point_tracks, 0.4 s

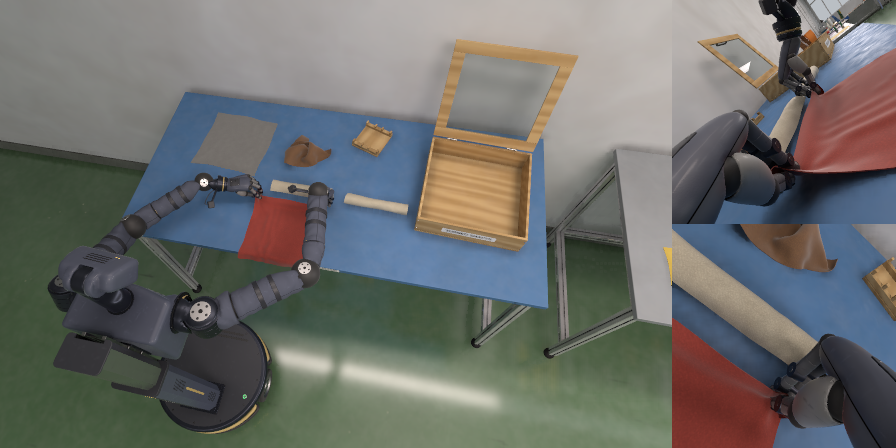R -70 -73 1703, -5 63 78, 17 -76 63, 0, tips 14 41 125, 22 49 125, 4 48 126, -12 47 122, -28 49 109. L -320 -117 1729, 56 35 75, -82 32 47, 0, tips 12 -42 124, 23 -49 125, 3 -50 126, -13 -47 121, -28 -49 109. Base. Camera 2341, -4 -47 -88
0: (318.6, 184.5, 1.610)
1: (317.4, 206.9, 1.697)
2: (318.4, 203.3, 1.709)
3: (0.014, 0.041, 0.125)
4: (0.022, 0.049, 0.125)
5: (0.004, 0.048, 0.126)
6: (-0.012, 0.047, 0.122)
7: (-0.028, 0.049, 0.109)
10: (236.0, 182.4, 1.639)
11: (255.7, 195.6, 1.734)
12: (259.3, 193.9, 1.724)
13: (0.012, -0.042, 0.124)
14: (0.023, -0.049, 0.125)
15: (0.003, -0.050, 0.126)
16: (-0.013, -0.047, 0.121)
17: (-0.028, -0.049, 0.109)
base: (0.000, 0.000, 0.000)

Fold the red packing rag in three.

0: (319.3, 183.7, 1.611)
1: (318.1, 206.1, 1.698)
2: (319.1, 202.5, 1.711)
3: (0.017, 0.060, 0.117)
4: (0.020, 0.038, 0.121)
5: (0.005, 0.042, 0.123)
6: (-0.012, 0.048, 0.121)
10: (236.1, 181.6, 1.642)
11: (255.8, 194.8, 1.736)
12: (259.3, 193.1, 1.727)
13: (0.017, -0.059, 0.117)
14: (0.020, -0.037, 0.121)
15: (0.004, -0.045, 0.123)
